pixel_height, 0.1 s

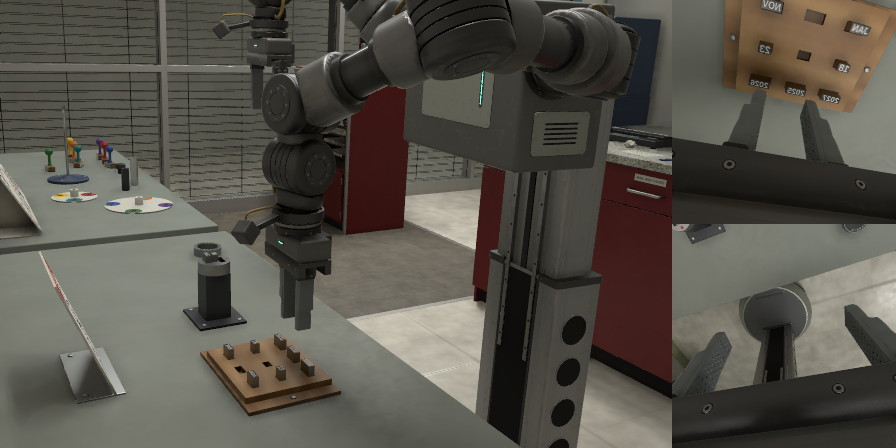R -120 133 1293, 0 100 0, -42 0 91, 110. L -42 374 894, 0 100 0, -48 0 88, 35. Base. Camera 464, 1 26 96, 100 -4 0

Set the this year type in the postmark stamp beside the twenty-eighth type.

R267105331500500500500 L306336067500500500500 B500500500
